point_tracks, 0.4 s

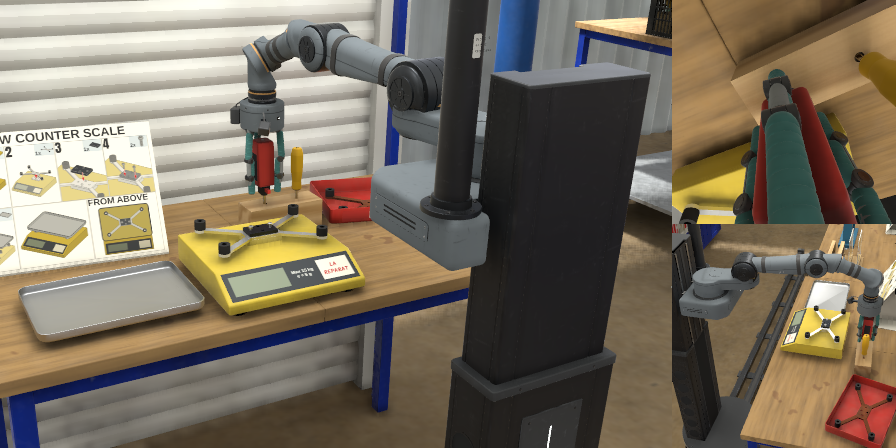R -171 -92 1953, -3 93 37, 64 -27 72, 55. Base. Camera 768, 3 -93 -37
0: (261.4, 133.8, 1.909)
1: (250.1, 187.4, 1.926)
2: (272.8, 179.9, 1.980)
base: (0.000, 0.000, 0.000)

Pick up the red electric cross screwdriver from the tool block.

0: (262.7, 133.9, 1.910)
1: (253.2, 187.9, 1.925)
2: (272.2, 179.4, 1.984)
